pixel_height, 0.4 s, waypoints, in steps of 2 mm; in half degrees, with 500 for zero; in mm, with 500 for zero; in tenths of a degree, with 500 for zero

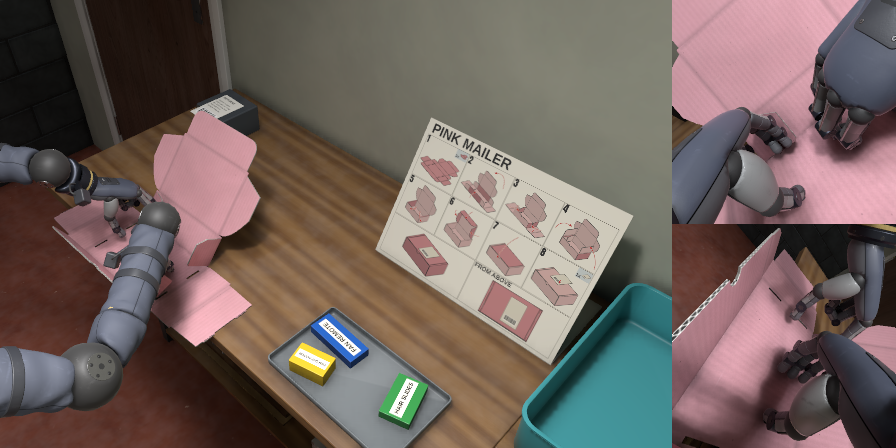R -364 952 943, 15 98 16, -67 -2 74, 45, tips 15 17 124, 21 77 125, 4 77 125, -12 78 122, -27 80 109. L -435 939 1032, 11 99 -4, -79 6 -60, 46, tips 15 -16 125, 24 -77 126, 6 -77 125, -10 -40 66, -22 -39 60. Base. Camera 1750, 0 67 74, 100 0 0

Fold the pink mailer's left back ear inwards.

R161262393499500500504t503499501i500504500m499500500r500500500 L119206430498500503500t500500500i499500500m500500500r500500500l500500500 B500500500
